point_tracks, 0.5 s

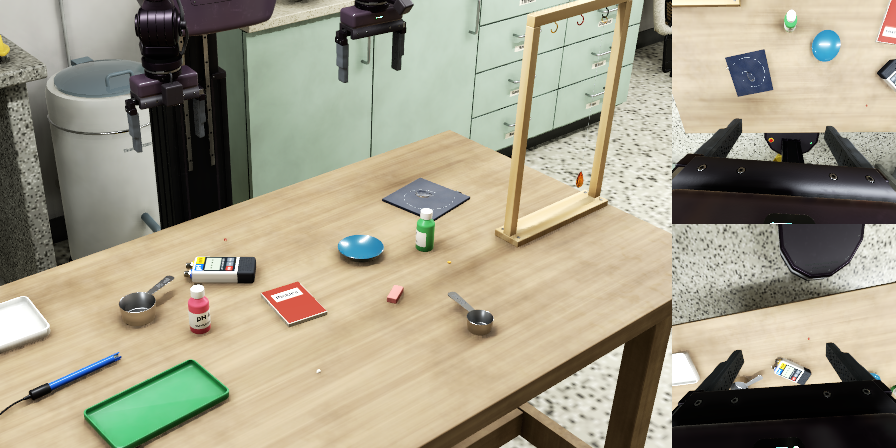R -301 -157 1695, -1 87 50, 84 -26 47, 110. L 64 -291 1765, -1 87 50, -84 27 -47, 110. Base. Camera 922, 1 -87 -50
0: (162.4, 73.2, 1.635)
1: (134.1, 144.2, 1.665)
2: (200.8, 128.2, 1.726)
10: (371.0, 5.5, 1.704)
11: (340.3, 74.8, 1.734)
12: (397.4, 61.8, 1.795)
base: (0.000, 0.000, 0.000)

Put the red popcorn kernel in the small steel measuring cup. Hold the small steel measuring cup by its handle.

0: (162.1, 74.0, 1.634)
1: (133.8, 145.0, 1.664)
2: (200.5, 129.0, 1.725)
10: (370.6, 5.9, 1.703)
11: (339.9, 75.2, 1.733)
12: (397.1, 62.2, 1.794)
base: (0.114, -0.096, 0.156)
